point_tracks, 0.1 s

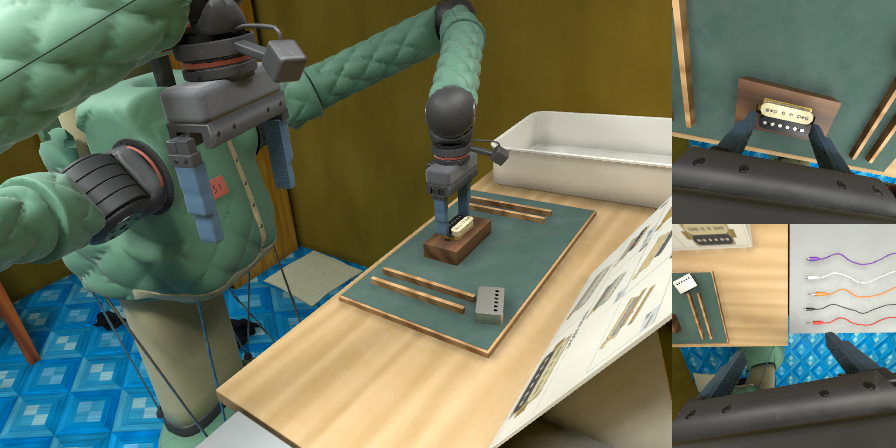R -84 -23 489, 13 89 45, -46 45 -76, 110. L 225 -9 960, 13 88 45, -63 42 -65, 73. Camera 515, -13 -89 -45
0: (220.8, 74.2, 0.436)
1: (285.2, 174.1, 0.539)
2: (205.4, 230.1, 0.440)
10: (450.8, 159.2, 0.906)
11: (440.6, 228.6, 0.930)
12: (464.0, 208.3, 0.990)

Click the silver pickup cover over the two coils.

0: (220.4, 74.1, 0.436)
1: (284.9, 174.0, 0.539)
2: (205.1, 230.1, 0.440)
10: (452.0, 150.0, 0.888)
11: (440.5, 222.4, 0.907)
12: (466.2, 199.7, 0.976)
